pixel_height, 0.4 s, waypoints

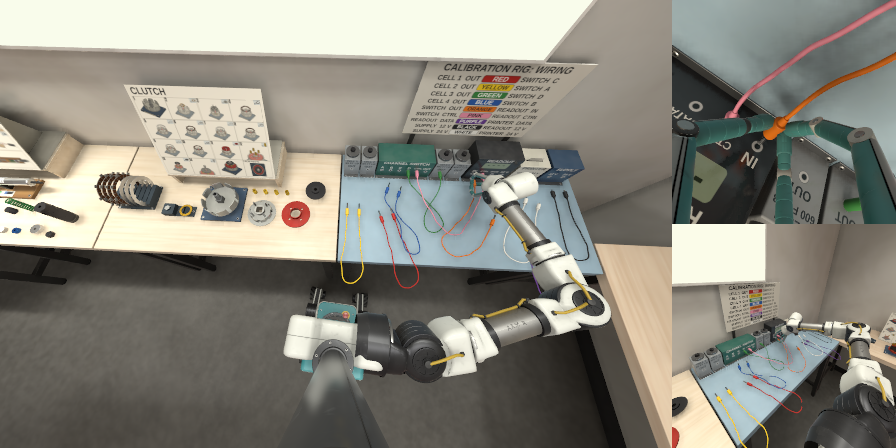R 610 878 527, 8 84 53, -99 10 0, 6, tips 0 -18 198, 2 4 198, -5 3 198. Base. Camera 925, -1 93 36, 100 1 0

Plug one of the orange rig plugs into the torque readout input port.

R472182048497499500523t500523493i473481484m529482484 B500500500
